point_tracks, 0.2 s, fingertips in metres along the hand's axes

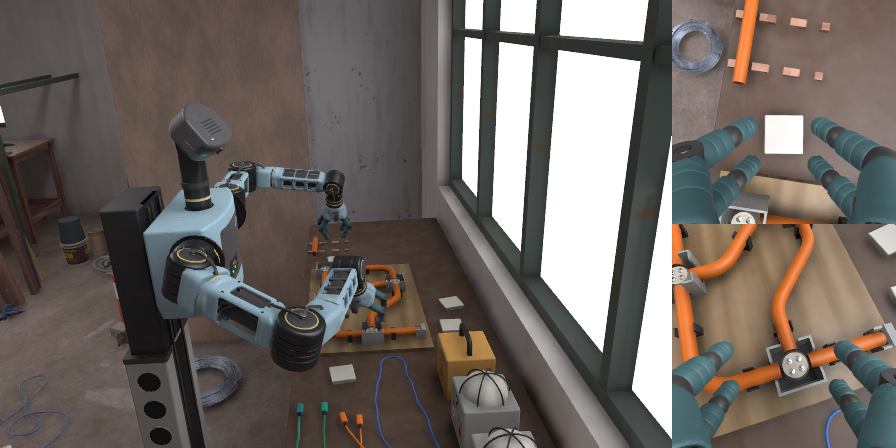R 76 227 1445, 21 55 81, 96 4 -28, 80, tips 19 -48 131, 19 48 131, -19 48 131, -19 -48 131. L -6 29 1949, 0 74 67, 99 -11 12, 42, tips 19 29 131, 19 -29 131, -19 -28 131, -19 29 131. Base. Camera 832, -6 -93 -35
0: (355.6, 288.1, 1.348)
1: (345.7, 307.2, 1.459)
2: (382.4, 310.5, 1.430)
3 thumb: (0.019, -0.048, 0.131)
4 index: (0.019, 0.048, 0.131)
5 middle: (-0.019, 0.048, 0.131)
6 ring: (-0.019, -0.048, 0.131)
10: (333.2, 205.3, 1.869)
11: (341.9, 230.1, 1.953)
12: (324.8, 232.0, 1.946)
13 thumb: (0.019, 0.029, 0.131)
14 index: (0.019, -0.029, 0.131)
15 middle: (-0.019, -0.028, 0.131)
16 ring: (-0.019, 0.029, 0.131)
base: (0.000, 0.000, 0.000)

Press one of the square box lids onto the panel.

0: (351.1, 300.7, 1.292)
1: (335.6, 321.2, 1.397)
2: (374.8, 321.6, 1.385)
10: (333.3, 205.5, 1.869)
11: (342.1, 230.1, 1.953)
12: (324.9, 232.0, 1.946)
15 middle: (-0.019, -0.029, 0.131)
